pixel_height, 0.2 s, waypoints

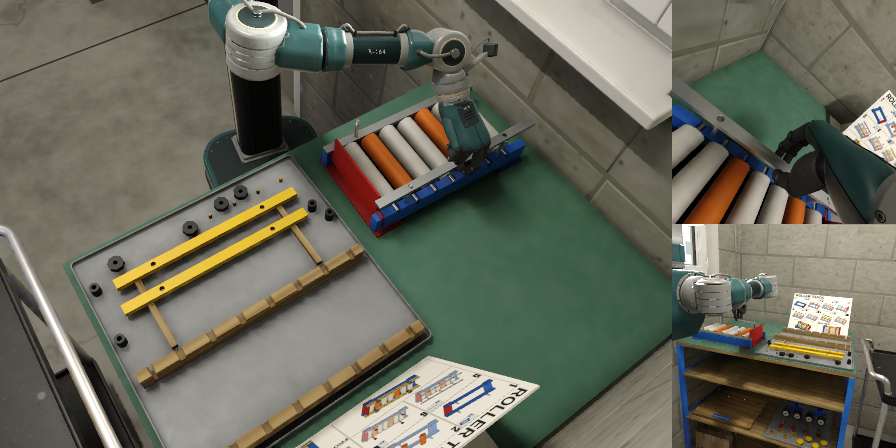R 290 903 694, -3 100 -2, 56 0 -83, 13, tips 15 32 124, 24 60 125, 6 60 126, -10 43 56, -22 42 51. Base. Camera 1013, 5 86 51, 100 -5 0

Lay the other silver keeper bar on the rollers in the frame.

R459159109500500500487t501516494i499493498m500490496r500500500l500500500 B500500500
